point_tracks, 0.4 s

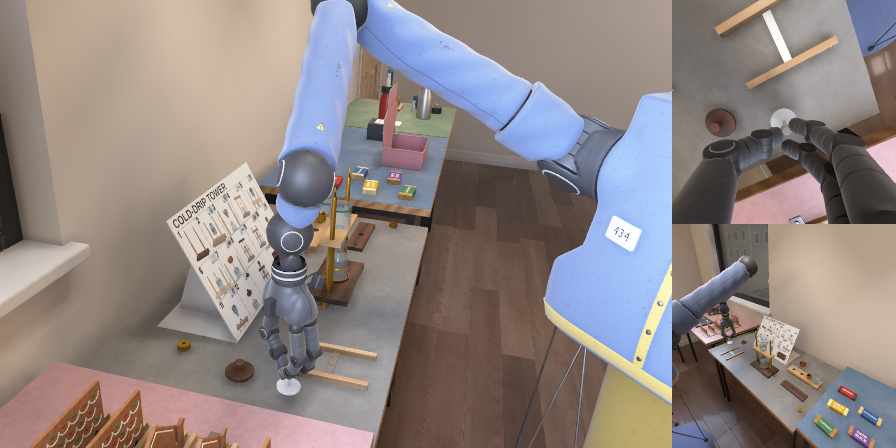R -88 254 1029, -5 91 41, 72 32 -62, 1, tips 0 -12 176, 15 15 179, -15 8 176. Base. Camera 744, 6 -91 -40
0: (287.5, 306.4, 0.981)
1: (282.4, 360.1, 1.036)
2: (290.2, 365.5, 1.023)
3: (0.000, -0.012, 0.176)
4: (0.015, 0.015, 0.179)
5: (-0.015, 0.008, 0.176)
base: (0.000, 0.000, 0.000)

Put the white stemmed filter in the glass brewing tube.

0: (309.5, 251.6, 1.031)
1: (303.9, 305.7, 1.086)
2: (311.2, 310.0, 1.074)
3: (0.000, -0.008, 0.175)
4: (0.015, 0.008, 0.176)
5: (-0.015, 0.008, 0.177)
